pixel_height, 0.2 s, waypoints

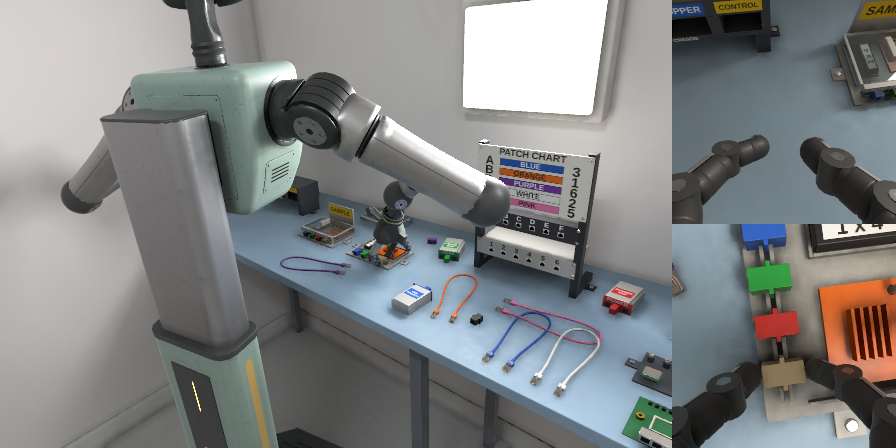R 79 634 1168, -19 93 32, 75 -7 65, 28, tips 0 -24 145, 23 91 138, 0 22 147, -23 92 138. L -351 495 1455, 59 71 38, 53 1 -85, 20, tips 0 20 145, 23 -98 133, 0 -17 146, -23 -99 132. Base. Camera 660, -4 40 91, 100 9 0

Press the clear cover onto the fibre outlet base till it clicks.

R381256026500500500504t500498500i500503497m500503500r500503497 L265189164501498501493t500497499i500498499m500503499r500499499 B500500500
